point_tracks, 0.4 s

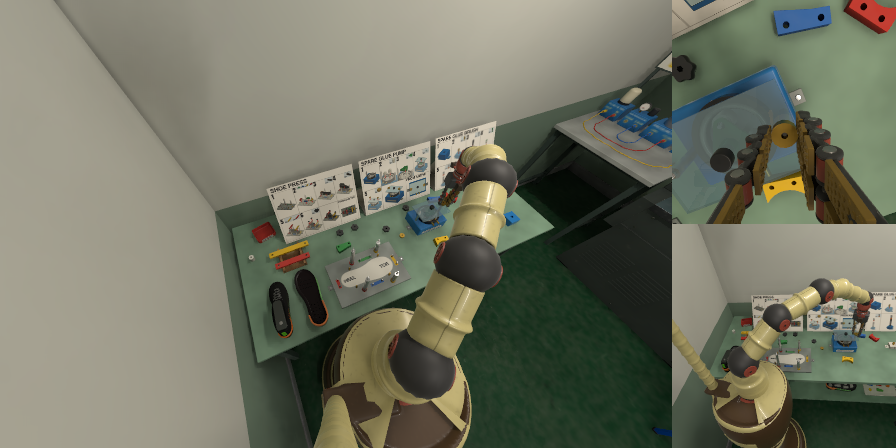R 537 -112 1111, 2 55 84, 100 -3 0, 24. Base. Camera 1014, 0 -55 -84
0: (453.6, 183.7, 1.011)
1: (438.9, 200.6, 1.111)
2: (447.7, 200.3, 1.111)
base: (0.000, 0.000, 0.000)

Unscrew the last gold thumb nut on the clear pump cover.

0: (453.6, 183.8, 1.011)
1: (441.8, 203.2, 1.102)
2: (444.4, 198.0, 1.120)
